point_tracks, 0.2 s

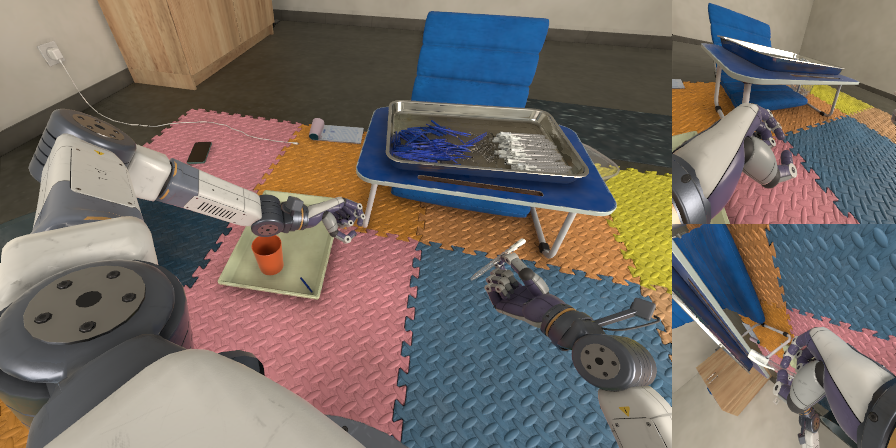R 303 58 588, -46 -81 36, 8 36 93, 0, tips 19 36 106, 20 54 108, 6 45 62, -10 43 56, -22 42 51. L 57 17 745, 77 60 21, -48 76 -43, 8, tips 18 -30 107, 18 -62 108, 6 -44 74, -10 -40 66, -21 -39 60. Base. Head 42 46. Camera 735, 0 -70 -72
0: (540.3, 312.1, 0.546)
1: (498.0, 252.5, 0.579)
2: (493.7, 255.4, 0.598)
3: (0.019, 0.036, 0.106)
4: (0.020, 0.054, 0.108)
5: (0.006, 0.045, 0.062)
6: (-0.010, 0.043, 0.056)
7: (-0.022, 0.042, 0.051)
10: (319.4, 198.9, 0.720)
11: (356.0, 234.7, 0.739)
12: (361.4, 225.5, 0.751)
13: (0.018, -0.030, 0.107)
14: (0.018, -0.062, 0.108)
15: (0.006, -0.044, 0.074)
16: (-0.010, -0.040, 0.066)
17: (-0.021, -0.039, 0.060)
base: (0.000, 0.000, 0.000)
head: (0.737, 0.802)

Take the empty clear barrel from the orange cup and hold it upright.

0: (536.3, 311.7, 0.558)
1: (492.6, 254.9, 0.590)
2: (490.6, 256.3, 0.609)
3: (0.020, 0.048, 0.100)
4: (0.021, 0.044, 0.102)
5: (0.006, 0.045, 0.063)
10: (304.4, 193.7, 0.742)
11: (336.4, 229.7, 0.779)
12: (340.8, 221.7, 0.792)
13: (0.018, -0.032, 0.107)
14: (0.018, -0.061, 0.108)
15: (0.006, -0.044, 0.075)
16: (-0.011, -0.040, 0.066)
17: (-0.020, -0.039, 0.060)
